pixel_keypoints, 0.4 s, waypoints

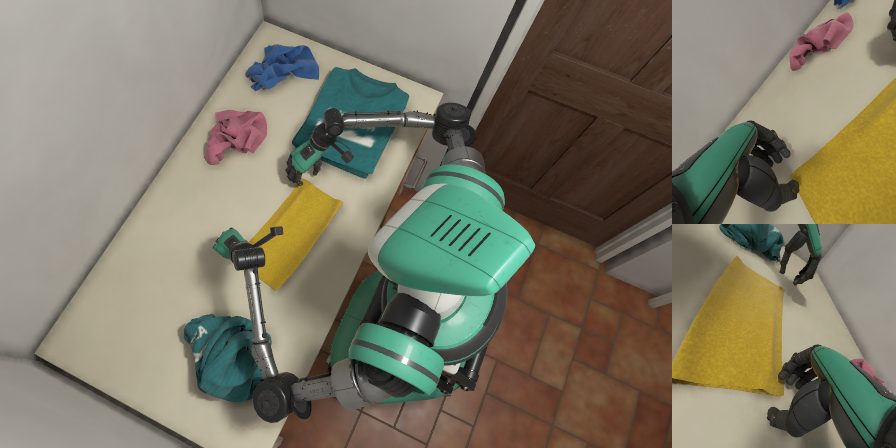R -89 -146 1507, -2 37 93, -84 51 -21, 40, tips 15 19 124, 21 74 125, 4 74 125, -13 75 121, -28 77 109. L -274 72 1384, -3 36 93, 68 69 -25, 32, tips 15 -23 124, 21 -70 125, 4 -71 125, -13 -71 122, -27 -73 110. Base. Camera 2187, 2 -35 -93

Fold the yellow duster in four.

R483372487492397489471411486t500499500i500500500m500500500r500500500l500500500 L402522480411558479407528485t500500500i500500500m500500500r500500500l500500500 B500500500
